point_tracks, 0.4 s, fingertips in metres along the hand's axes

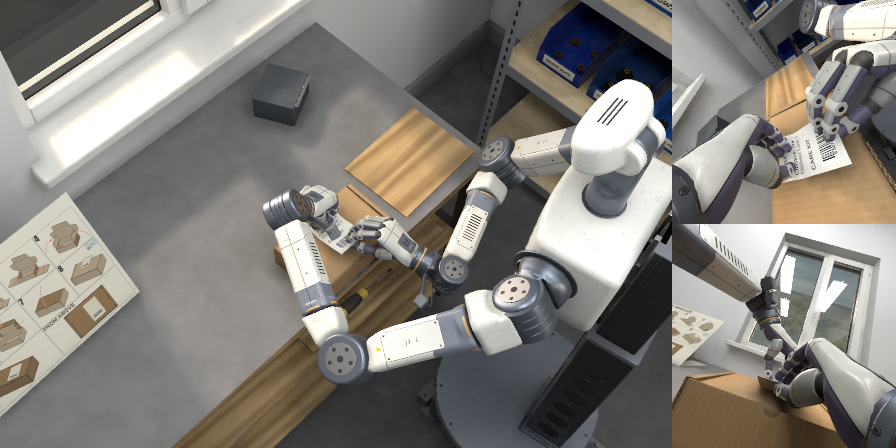R 38 37 1857, -86 -2 50, -31 -76 -57, 3, tips 14 37 125, 21 54 124, 3 56 125, -12 57 122, -27 53 109. L -26 -2 1896, 3 49 87, -53 75 -40, 15, tips 15 -32 124, 21 -62 125, 4 -61 125, -13 -63 122, -28 -64 109. Base. Camera 2538, 1 -49 -87
0: (402.0, 241.9, 1.797)
1: (354.1, 243.9, 1.864)
2: (350.9, 235.9, 1.850)
3 thumb: (0.014, 0.037, 0.125)
4 index: (0.021, 0.054, 0.124)
5 middle: (0.003, 0.056, 0.125)
6 ring: (-0.012, 0.057, 0.122)
7 little: (-0.027, 0.053, 0.109)
10: (321.0, 194.0, 1.792)
11: (319.3, 227.9, 1.889)
12: (327.7, 216.3, 1.903)
13 thumb: (0.015, -0.032, 0.124)
14 index: (0.021, -0.062, 0.125)
15 middle: (0.004, -0.061, 0.125)
16 ring: (-0.013, -0.063, 0.122)
17 little: (-0.028, -0.064, 0.109)
base: (0.000, 0.000, 0.000)

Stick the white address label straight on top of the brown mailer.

0: (406.3, 244.0, 1.790)
1: (359.3, 250.2, 1.862)
2: (353.2, 234.8, 1.837)
3 thumb: (0.015, 0.024, 0.123)
4 index: (0.021, 0.064, 0.126)
5 middle: (0.003, 0.065, 0.125)
6 ring: (-0.012, 0.065, 0.122)
7 little: (-0.027, 0.067, 0.109)
10: (320.5, 197.1, 1.802)
11: (319.3, 230.9, 1.899)
12: (327.9, 218.9, 1.914)
14 index: (0.021, -0.062, 0.126)
15 middle: (0.004, -0.063, 0.127)
17 little: (-0.028, -0.065, 0.109)
